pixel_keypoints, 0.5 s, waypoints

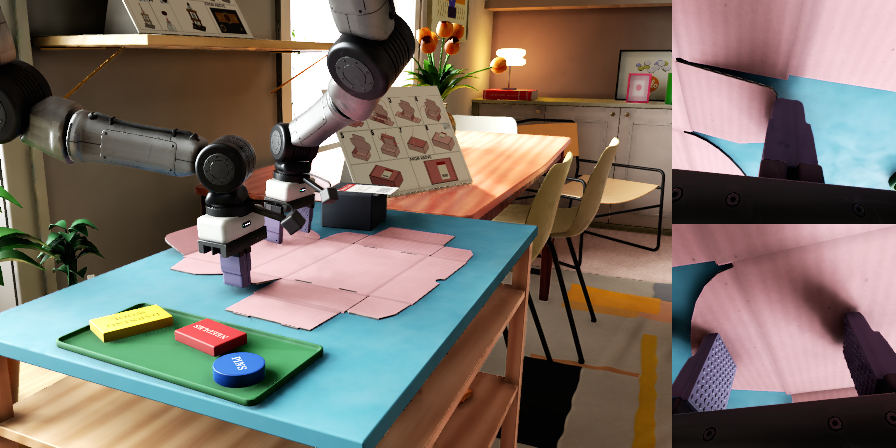R -94 12 1275, -9 95 29, -52 21 -83, 85. L -148 79 982, 4 95 31, -51 28 -81, 0. Base. Camera 341, 0 -97 -25

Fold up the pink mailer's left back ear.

R456423499467504501434523497 L402427512408543520418534523
